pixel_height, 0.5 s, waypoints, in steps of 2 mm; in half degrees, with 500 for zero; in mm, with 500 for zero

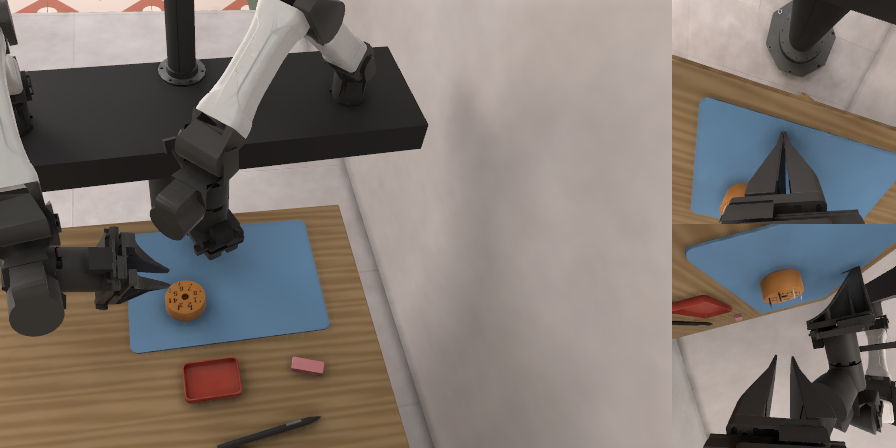R -132 818 550, 92 28 29, -18 -34 92, 18. L -109 917 710, -1 100 2, 81 0 59, 1. Camera 1732, 11 77 63, 99 -14 0

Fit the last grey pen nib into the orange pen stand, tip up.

R162278458500500500500 L194228421485515508499
